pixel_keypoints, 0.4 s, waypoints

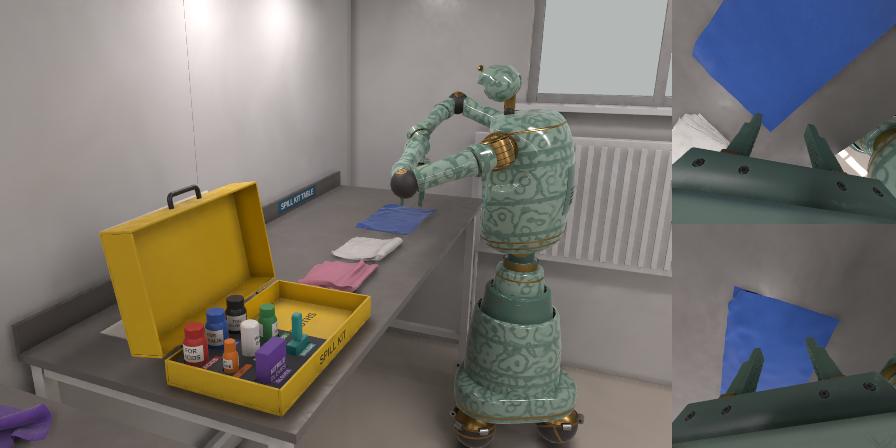R 316 -153 2387, -6 95 31, 100 4 8, 59. L 278 -78 2153, -6 95 32, 99 2 13, 59. Base. Camera 667, -1 -96 -30

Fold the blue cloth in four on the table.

R563399502552444496572442506 L577416515586461519565465508 B500500500
